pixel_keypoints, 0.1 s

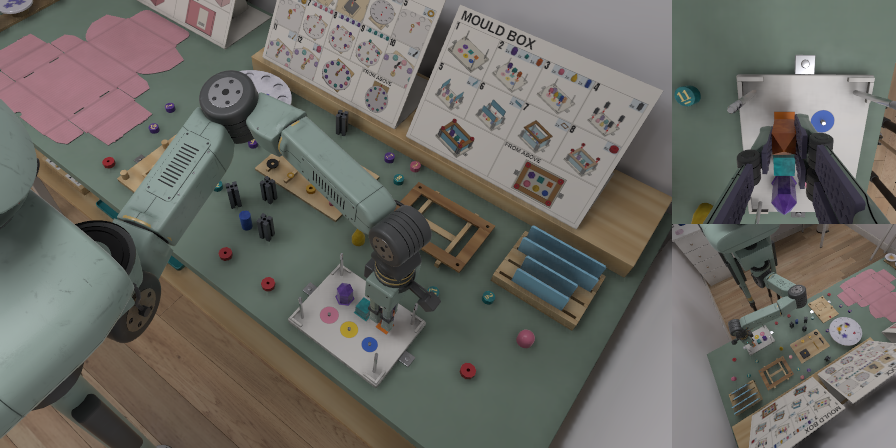R 92 160 1019, 0 58 81, -63 63 -46, 20. Base. Camera 987, 0 -58 -81

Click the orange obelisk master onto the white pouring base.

R555584505553627500546639509
